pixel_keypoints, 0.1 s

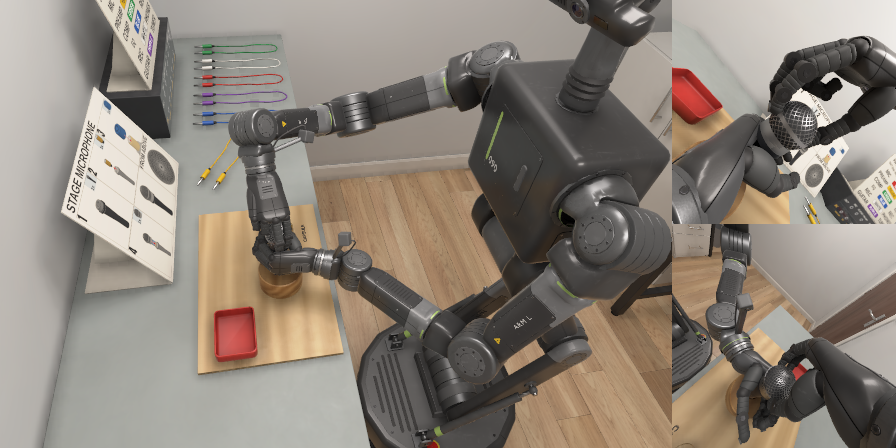R -120 19 1008, -5 66 75, 32 72 -62, 47, tips 15 14 125, 24 76 125, 6 75 125, -10 43 56, -22 41 51. L -163 17 1079, -65 -63 43, 76 -46 46, 13, tips 15 -16 124, 21 -43 114, 5 -45 111, -12 -44 110, -23 -47 103. Base. Camera 951, 5 -67 -74

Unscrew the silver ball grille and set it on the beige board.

R439451499439499495445526504t502521496i499490498m500491498r500500500l501499501 L459563500430506498422512503t499500500i498512488m500514485r502515485l506514489 B500500500
